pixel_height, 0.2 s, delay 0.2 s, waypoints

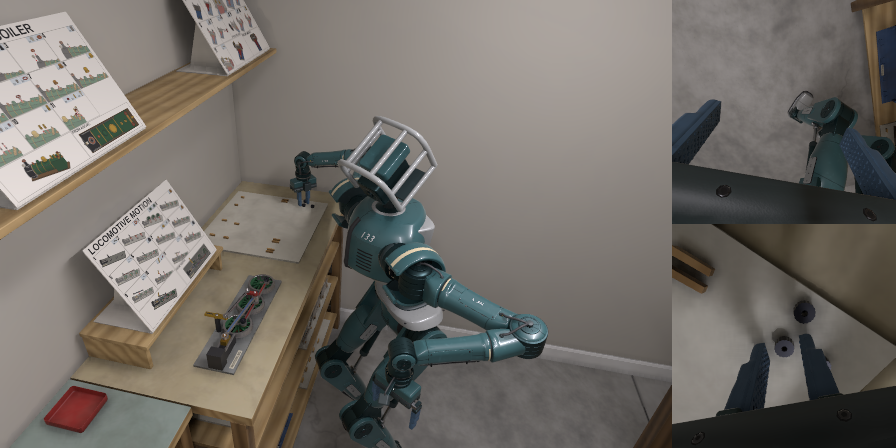R -120 1077 1865, 0 100 0, 85 0 53, 29. L 178 1074 788, 0 100 0, -72 0 69, 110. Base. Camera 1107, 1 54 84, 100 -2 0

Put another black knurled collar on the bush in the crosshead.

R303202024501500501501 L393408034 B500500500
